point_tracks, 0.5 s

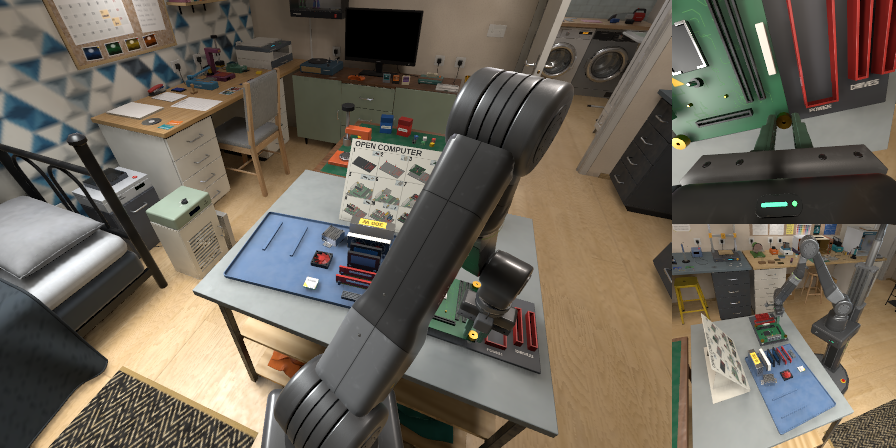R 341 271 750, 0 76 65, 86 34 -39, 22. Base. Camera 744, 0 -76 -65
0: (488.9, 304.4, 0.672)
1: (464.2, 328.7, 0.758)
2: (481.6, 336.8, 0.742)
base: (0.000, 0.000, 0.000)

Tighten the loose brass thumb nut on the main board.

0: (489.3, 304.3, 0.672)
1: (461.5, 327.2, 0.761)
2: (485.1, 338.2, 0.739)
